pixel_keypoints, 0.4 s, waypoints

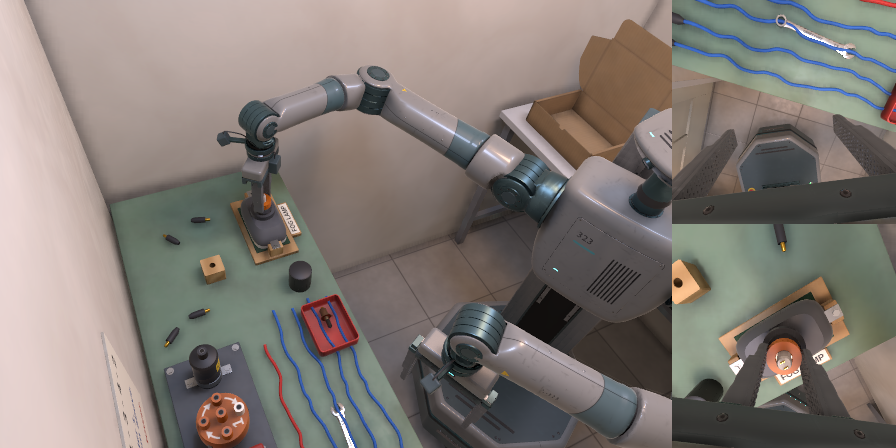R -188 -61 1297, -9 63 77, 24 -74 63, 43. L 190 326 962, -8 63 77, -76 -54 36, 128. Base. Camera 1096, 9 -63 -77

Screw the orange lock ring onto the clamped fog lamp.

R425414501416466511436461491 L615716500 B500500500
